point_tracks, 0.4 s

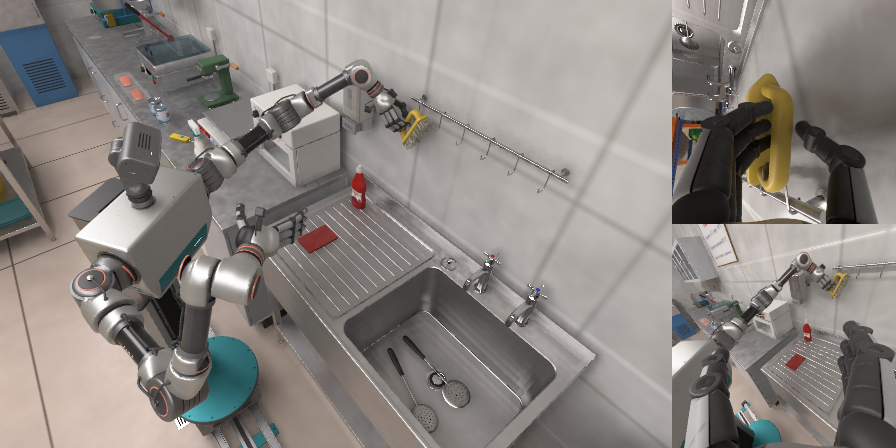R -151 -21 951, 14 -55 82, 98 19 -4, 126, tips 0 -75 145, 23 74 147, 0 74 147, -23 74 147. L 250 -371 1489, 70 62 36, 43 -76 48, 27, tips 0 22 145, 23 -21 147, 0 -22 146, -23 -17 146. Base. Camera 1548, -1 -72 -70
0: (254.7, 244.6, 0.852)
1: (239.8, 208.0, 0.954)
2: (301.0, 219.9, 0.948)
3: (0.000, -0.075, 0.145)
4: (0.023, 0.074, 0.147)
5: (0.000, 0.074, 0.147)
6: (-0.023, 0.074, 0.147)
10: (382.0, 97.2, 1.446)
11: (405.7, 117.1, 1.501)
12: (401.2, 125.4, 1.478)
13: (0.000, 0.022, 0.145)
14: (0.023, -0.021, 0.147)
15: (0.000, -0.022, 0.146)
16: (-0.023, -0.017, 0.146)
base: (0.000, 0.000, 0.000)

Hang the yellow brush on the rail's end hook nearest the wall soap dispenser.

0: (254.7, 244.7, 0.852)
1: (239.8, 208.1, 0.954)
2: (301.0, 220.0, 0.948)
10: (382.0, 97.2, 1.446)
11: (406.5, 115.6, 1.505)
12: (400.4, 127.0, 1.474)
13: (0.000, 0.032, 0.145)
14: (0.023, -0.030, 0.147)
15: (0.000, -0.030, 0.146)
16: (-0.023, -0.030, 0.146)
